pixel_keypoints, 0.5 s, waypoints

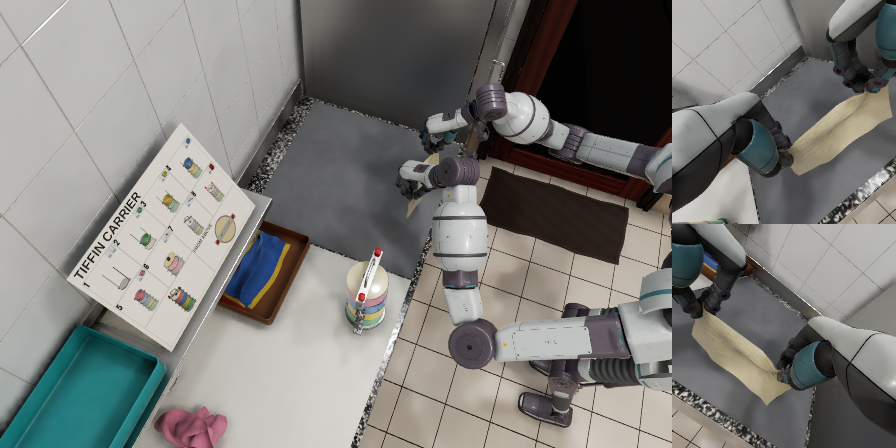R 315 -242 1719, -3 50 86, -97 -24 10, 0, tips 21 54 153, 30 72 154, 6 68 154. L 229 -99 1638, -4 50 87, 82 51 -26, 0, tips 21 -40 153, 31 -56 153, 7 -55 151. Base. Camera 1519, 0 -51 -86

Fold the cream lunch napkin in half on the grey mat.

R607348498603388498594385499t503523490i500488495m500492496 L582416499581454498572448499t502478493i498511495m500502499 B500500500
